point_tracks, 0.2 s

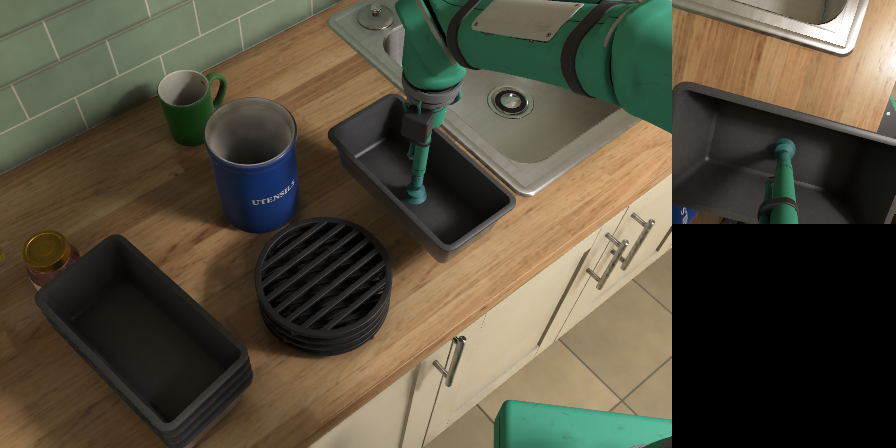R 110 -41 1042, 0 56 83, 89 38 -25, 0. Camera 911, 0 -56 -83
0: (422.3, 138.0, 0.942)
1: (407.4, 191.4, 1.044)
2: (420.5, 196.6, 1.039)

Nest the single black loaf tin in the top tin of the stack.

0: (421.0, 140.6, 0.893)
1: (405.5, 197.0, 0.995)
2: (419.3, 202.4, 0.989)
